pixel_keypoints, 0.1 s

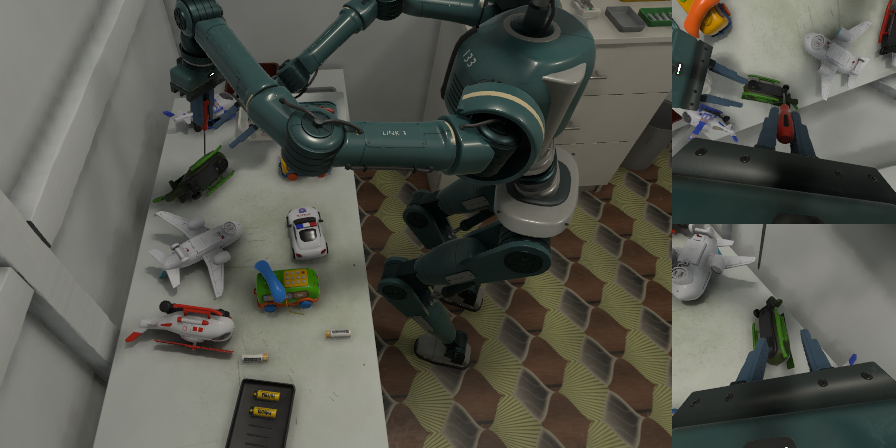R -259 -211 1102, -77 62 13, -63 -75 -20, 46. L -267 -218 938, -18 62 76, -52 60 -61, 17. Base. Camera 1614, 0 -62 -79

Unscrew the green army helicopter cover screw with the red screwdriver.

R428320507399383506382355507 L365258500362341503372332497 B500500500
